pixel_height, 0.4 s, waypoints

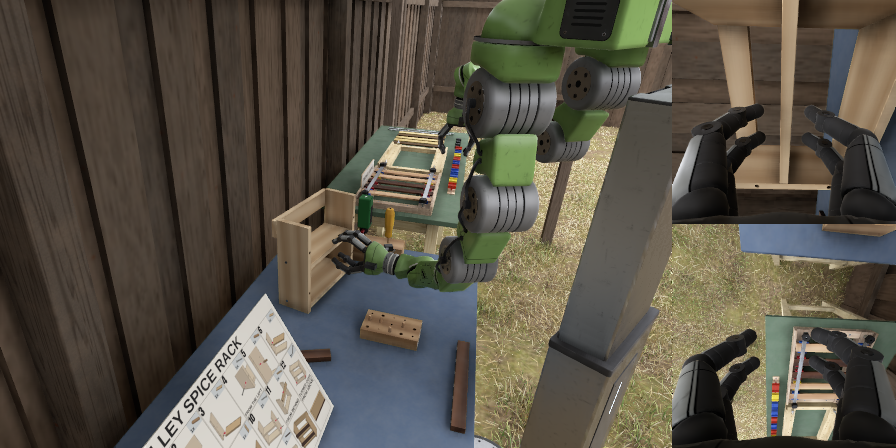R 430 446 1551, -3 100 5, -98 -4 20, 60, tips 19 -38 146, 18 38 147, -18 38 146, -18 -38 147. L 28 639 1161, -88 0 48, 0 100 0, 45, tips 18 30 146, 18 -30 147, -18 -30 147, -18 30 147. Base. Camera 790, 1 43 90, 100 -3 0

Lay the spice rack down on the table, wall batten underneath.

R454149343500500500499t500500500i500500500m500500500r500500500 L337247150500500500497t500498500i500503500m500503500r500497500 B500500500
